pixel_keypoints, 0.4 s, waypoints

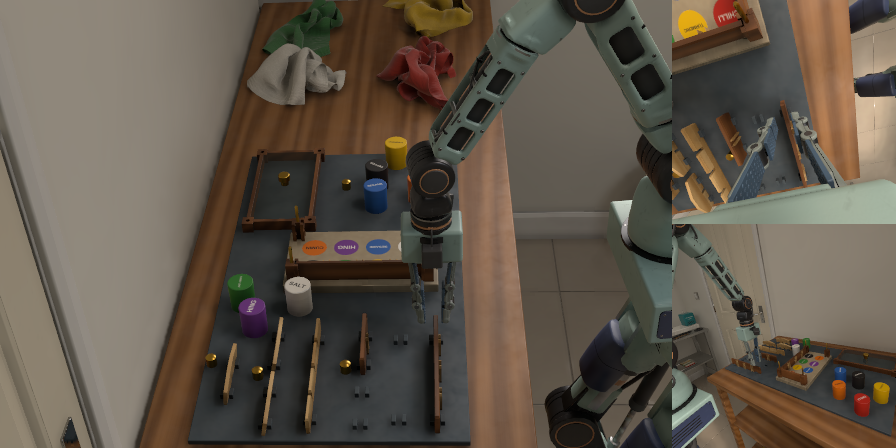R 161 141 1746, 7 79 60, 100 -2 -9, 26. Base. Camera 1261, -7 -79 -60

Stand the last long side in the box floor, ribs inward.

R597566510584650509611650509 B500500500
